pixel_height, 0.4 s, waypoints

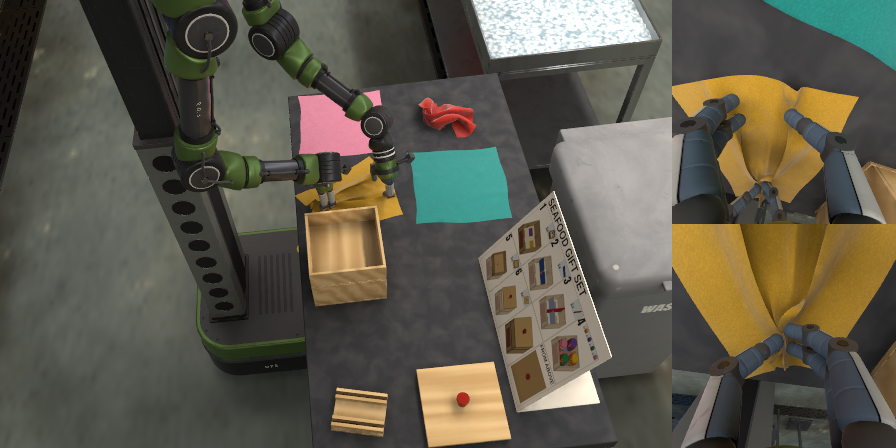R -137 1550 1175, 1 100 -1, 37 -1 -93, 0, tips 0 -9 143, 12 9 145, -12 9 145. L 34 1540 1201, -3 99 10, 31 10 -95, 46, tips 0 9 146, 12 -56 148, -12 -51 148. Base. Camera 1566, -5 81 58, 100 7 0

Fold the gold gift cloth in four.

R323201016500500500499t500503499i500498499m500497499 L382188020507499503495t500500500i500507499m500503499 B500500500
